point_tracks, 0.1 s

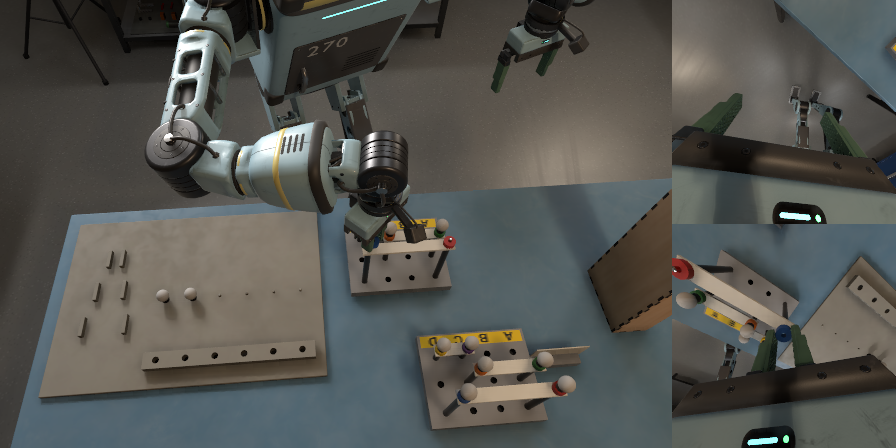R 65 26 831, 0 52 85, -64 65 -40, 21. L 395 -315 1013, 0 53 85, -90 37 -23, 110. Base. Camera 923, 0 -53 -85
0: (377.2, 199.5, 0.728)
1: (378.9, 230.3, 0.839)
2: (364.7, 245.7, 0.822)
10: (539.1, 27.3, 0.911)
11: (493.6, 85.5, 0.998)
12: (542.5, 67.5, 1.028)
base: (0.000, 0.000, 0.000)

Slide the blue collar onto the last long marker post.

0: (374.2, 199.2, 0.732)
1: (372.7, 233.8, 0.839)
2: (365.7, 241.3, 0.831)
10: (539.0, 27.2, 0.911)
11: (493.6, 85.5, 0.998)
12: (542.5, 67.5, 1.028)
